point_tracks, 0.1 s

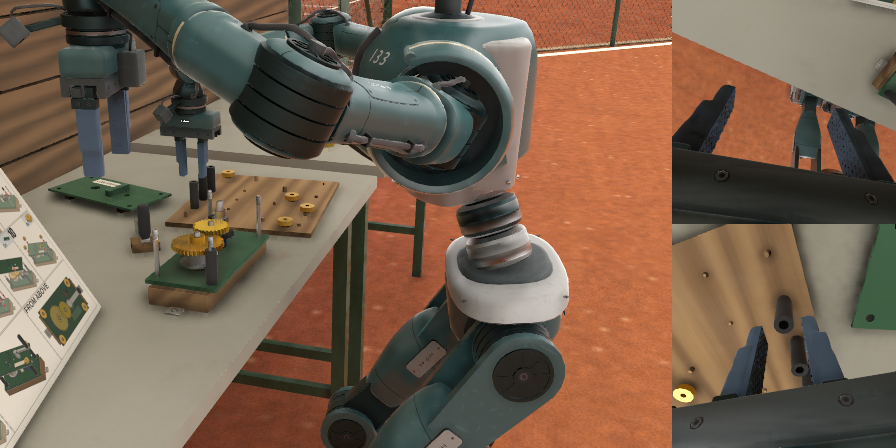R -288 -107 1599, -1 94 35, -97 -10 22, 31. L -252 -78 878, -2 94 35, 6 -35 93, 80. Base. Camera 559, 2 -94 -35
0: (188.9, 111.2, 1.557)
1: (203.8, 170.9, 1.593)
2: (180.2, 168.8, 1.605)
10: (97.2, 42.3, 0.835)
11: (121.0, 141.1, 0.924)
12: (91.3, 165.5, 0.831)
base: (0.000, 0.000, 0.000)

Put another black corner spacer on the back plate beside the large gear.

0: (189.2, 112.4, 1.557)
1: (203.9, 172.2, 1.594)
2: (180.4, 170.0, 1.605)
